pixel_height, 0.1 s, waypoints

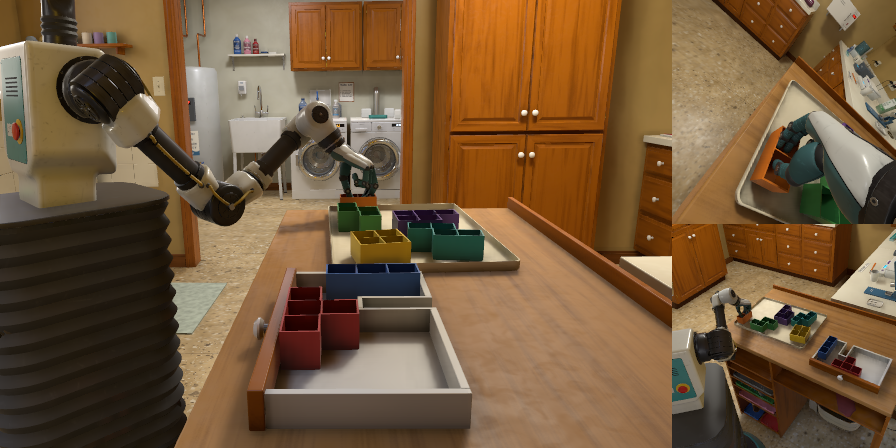R 51 265 1314, 0 100 0, 100 0 1, 17, tips 14 31 124, 24 62 125, 6 63 125, -10 40 66, -21 39 59. Base. Camera 314, 0 25 97, 100 1 0

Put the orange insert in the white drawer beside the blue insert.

R357198041500500500499t500502500i500498500m500498500r500500500l501500499
